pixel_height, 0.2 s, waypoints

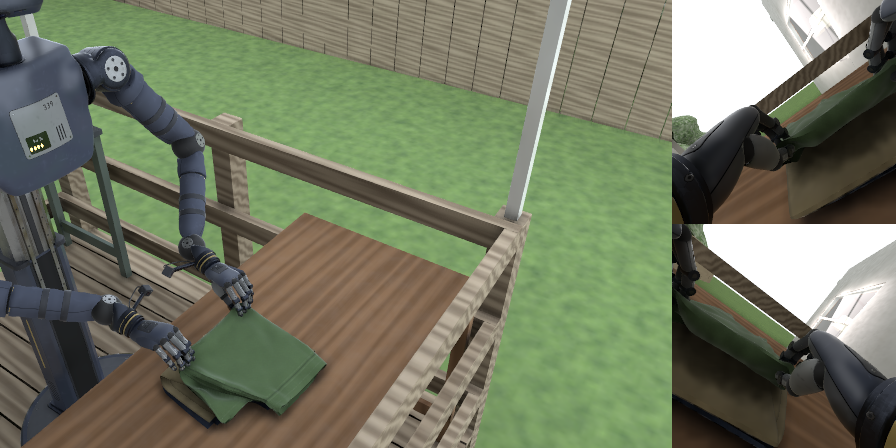R -341 1137 1006, 56 79 -24, 71 -61 -36, 5, tips 14 41 123, 21 60 126, 4 60 125, -13 57 123, -27 56 109. L -236 1137 1171, 43 79 -42, -60 61 52, 1, tips 19 -42 123, 21 -60 126, 4 -58 125, -13 -54 122, -27 -55 109. Base. Camera 1224, 1 59 81, 100 -2 0

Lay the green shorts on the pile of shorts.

R183358084500500500495t503518493i499487496m500493497r500498499l500500500 L236309084500500499499t498483493i499514495m500506497r500501500l500499500 B500500500
